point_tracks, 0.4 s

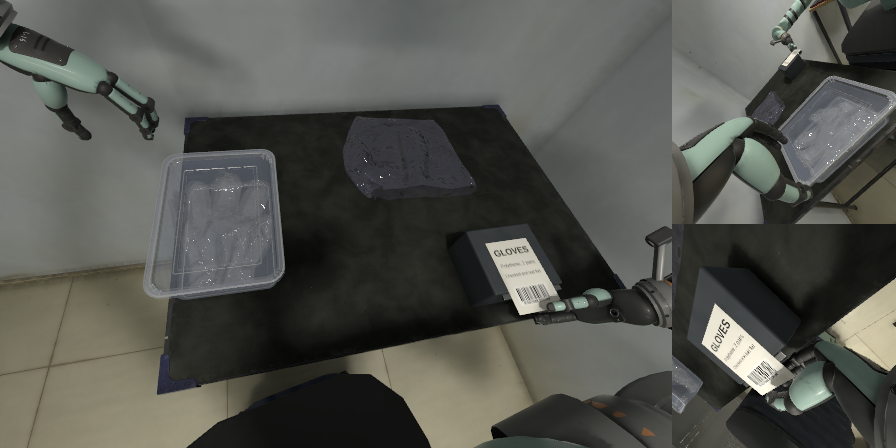R 307 124 412, -99 4 -13, -10 50 86, 17, tips 13 24 104, 18 53 105, 4 54 105. L -280 -118 359, -10 50 86, -98 10 -18, 60, tips 12 -3 104, 18 -76 105, 4 -76 105. Base. Head -20 44. Camera 461, 10 -50 -86
0: (616.6, 302.4, 0.427)
1: (555.2, 305.4, 0.396)
2: (536.7, 311.3, 0.428)
3: (0.013, 0.024, 0.104)
4: (0.018, 0.053, 0.105)
5: (0.004, 0.054, 0.105)
10: (38.8, 26.2, 0.255)
11: (78.4, 131.5, 0.352)
12: (148.9, 128.6, 0.366)
13: (0.012, -0.003, 0.104)
14: (0.018, -0.076, 0.105)
15: (0.004, -0.076, 0.105)
base: (0.000, 0.000, 0.000)
head: (-0.348, 0.767)

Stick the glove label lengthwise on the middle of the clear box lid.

0: (610.9, 298.3, 0.430)
1: (546.0, 302.0, 0.404)
2: (534.4, 306.0, 0.424)
3: (0.013, 0.029, 0.104)
4: (0.018, 0.044, 0.106)
5: (0.004, 0.046, 0.105)
10: (38.8, 26.1, 0.255)
11: (78.3, 131.4, 0.352)
12: (148.9, 128.6, 0.366)
13: (0.013, -0.003, 0.104)
14: (0.018, -0.075, 0.105)
15: (0.003, -0.076, 0.105)
base: (0.000, 0.000, 0.001)
